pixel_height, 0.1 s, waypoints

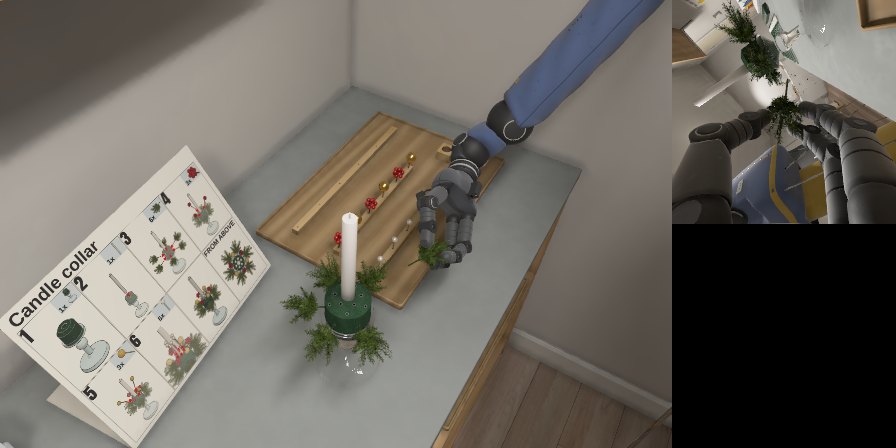R 172 739 634, -37 6 -93, 55 82 -17, 27, tips 0 -28 176, 15 27 178, -15 15 177. Base. Camera 898, 0 73 68, 100 0 0

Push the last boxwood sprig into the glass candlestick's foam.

R440277158507512536486t500504499i500496499m500498499 B500500500
